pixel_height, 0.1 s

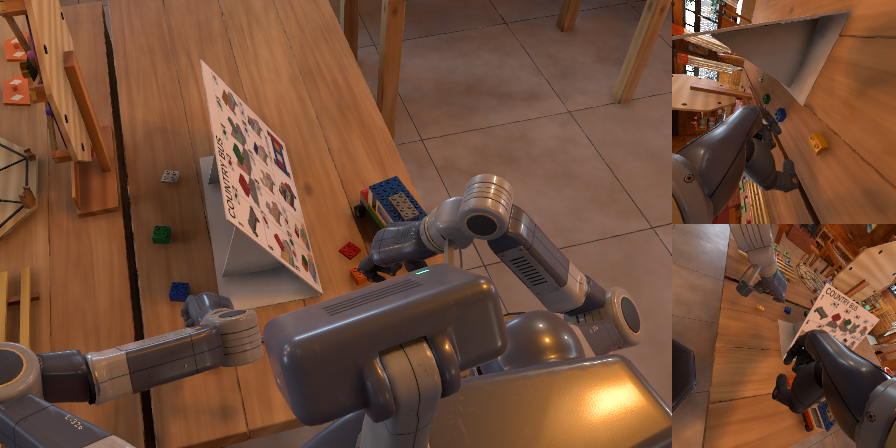R 85 926 645, 0 100 0, -96 0 27, 7, tips 18 31 107, 18 63 107, 7 43 74, -10 40 66, -21 39 60. L -229 1052 623, -47 88 -2, 4 0 -100, 28, tips 16 -17 107, 16 -76 108, 6 -43 74, -10 -40 66, -22 -39 60. Base. Camera 1129, 0 77 64, 100 0 0

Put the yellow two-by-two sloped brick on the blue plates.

R391285203500500500500t500500500i500500500m500501501r500500500l500500500 L205344060501500482499i500500500m500500500l500500500 B500500500
